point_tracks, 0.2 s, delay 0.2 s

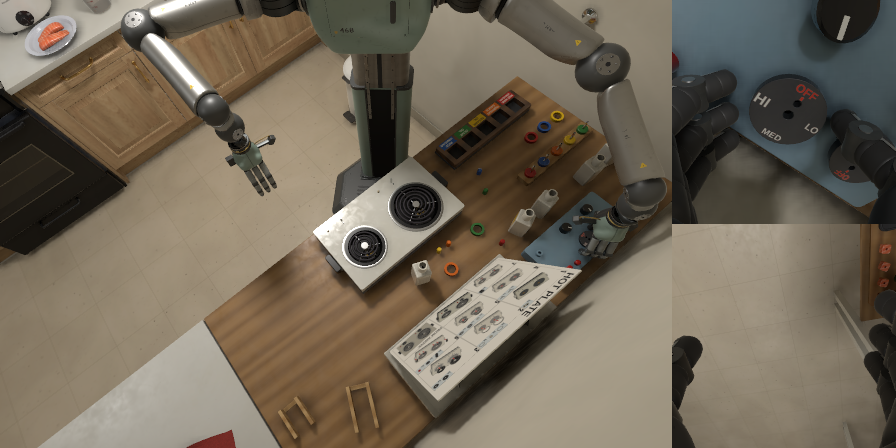R -246 -160 1227, 13 39 91, 51 76 -40, 115, tips 0 -67 145, 23 66 147, 0 66 147, -23 66 147. L 744 44 1132, 14 39 91, 25 -90 35, 63, tips 0 42 145, 23 -39 147, 0 -39 147, -23 -39 147. Base. Camera 1204, -13 -39 -91
0: (243.8, 150.8, 1.118)
1: (248.0, 157.5, 1.254)
2: (266.4, 187.7, 1.199)
3: (0.000, -0.067, 0.145)
4: (0.023, 0.066, 0.147)
5: (0.000, 0.066, 0.147)
6: (-0.023, 0.066, 0.147)
10: (611.8, 221.8, 1.023)
11: (591.0, 225.3, 1.147)
12: (590.5, 251.3, 1.118)
13: (0.000, 0.042, 0.145)
14: (0.023, -0.039, 0.147)
15: (0.000, -0.039, 0.147)
16: (-0.023, -0.039, 0.147)
base: (0.000, 0.000, 0.000)

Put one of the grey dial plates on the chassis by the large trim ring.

0: (244.0, 151.1, 1.117)
1: (248.1, 157.7, 1.253)
2: (266.6, 188.0, 1.199)
4: (0.023, 0.065, 0.147)
6: (-0.023, 0.065, 0.147)
10: (611.2, 222.3, 1.026)
11: (590.6, 226.8, 1.148)
12: (590.0, 250.0, 1.122)
13: (0.000, 0.037, 0.145)
14: (0.023, -0.034, 0.146)
15: (0.000, -0.035, 0.147)
16: (-0.023, -0.034, 0.147)
base: (0.000, 0.000, -0.001)
